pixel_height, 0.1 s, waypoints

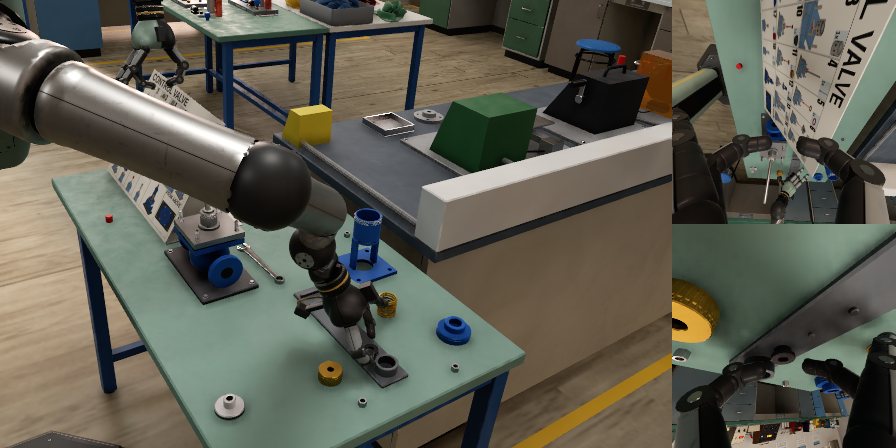R 119 753 865, 51 86 -2, 11 -4 99, 37, tips 0 -28 129, 23 99 132, 0 26 130, -23 102 129. L -358 476 1374, 14 97 -21, 83 0 56, 24, tips 0 22 129, 23 -102 130, 0 -20 131, -23 -102 130. Base. Camera 778, 4 50 86, 100 -7 0

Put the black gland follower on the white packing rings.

R371349017501500500499t500500500i500505495m500500500r500500500 L160087303t500500500i500498499m500500499r500498499 B500500500
